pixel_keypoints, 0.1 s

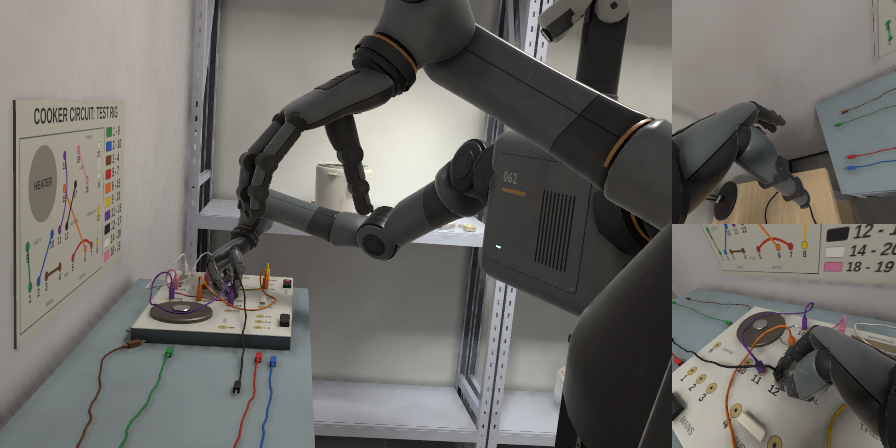R -232 147 1494, 27 85 -46, -95 14 -29, 0, tips 10 38 122, 24 54 125, 6 45 63, -14 43 56. L -27 -22 671, -8 98 17, 93 1 37, 96, tips 17 13 122, 29 -106 123, 6 -107 125, -18 -107 121. Base. Camera 468, 8 -98 -17

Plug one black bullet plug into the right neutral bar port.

R384527500400595501388598500t507501500i500500498m500499507r500498506 L480280500 B500500500
